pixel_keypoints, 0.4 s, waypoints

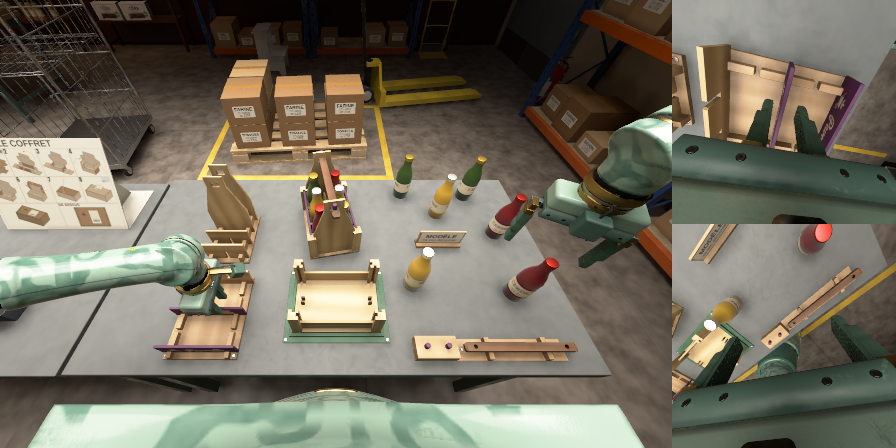R 377 39 457, 0 63 78, 88 37 -30, 110. L -283 192 620, 1 62 79, 0 79 -62, 28. Base. Head 0 52. Camera 692, 0 -62 -78

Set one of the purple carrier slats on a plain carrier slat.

R763461500 L336589520357634517364606516
